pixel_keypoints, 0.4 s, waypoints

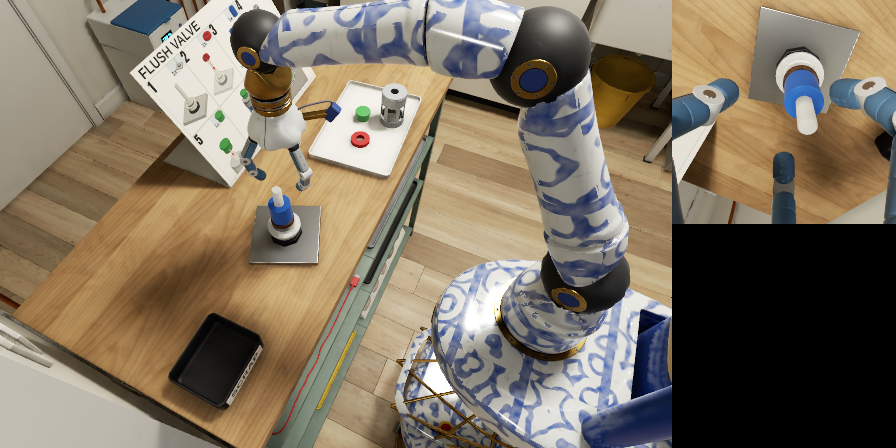R -89 -97 754, 3 54 84, -32 80 -50, 69, tips 0 -43 146, 37 22 146, -37 21 146. Base. Camera 761, -3 -54 -84

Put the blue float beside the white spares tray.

R427359481448404486426465481t500499500i500500500m500500500 B500500500
